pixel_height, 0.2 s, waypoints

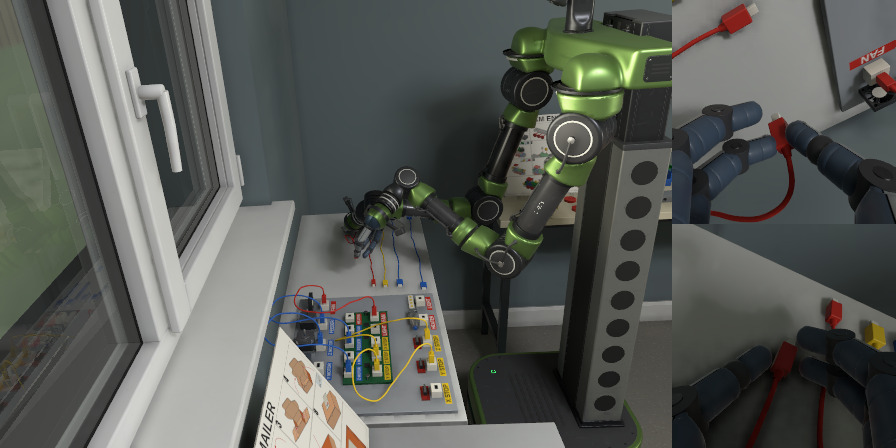R 6 857 1769, 0 50 87, 88 -41 23, 17, tips 0 -17 145, 12 17 147, -12 17 147. L 8 768 1393, -50 86 -8, -44 -34 -83, 9, tips 0 10 145, 12 -23 147, -12 -11 144. Base. Camera 877, -3 44 90, 100 8 0

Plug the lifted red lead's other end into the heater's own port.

R356222016500500499503t500497501i500500501m500500501 L359251108500500500491t500484493i500500500m500522488 B500500500
